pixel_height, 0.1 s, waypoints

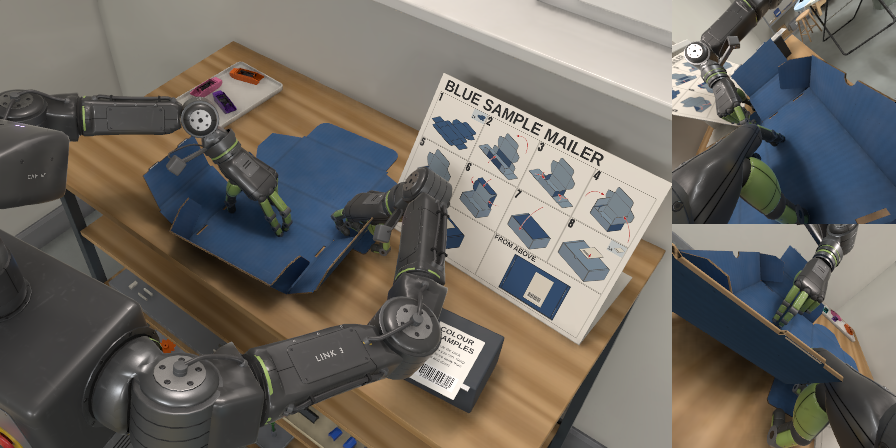R 42 1001 879, -5 100 3, -81 -6 58, 30, tips 16 16 107, 16 78 108, 6 44 74, -10 40 66, -21 39 60. L -155 984 930, 2 100 0, -87 2 49, 96, tips 15 9 123, 24 -104 125, 6 -107 125, -10 -40 66, -21 -39 59. Base. Camera 999, 0 73 68, 100 0 0

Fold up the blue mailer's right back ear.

R356242000500500501501t501499500i499500500m500499501r500500499l500500500 L254221006500501503500t501499500i500498500m501499502r500500499l500500499 B500500500
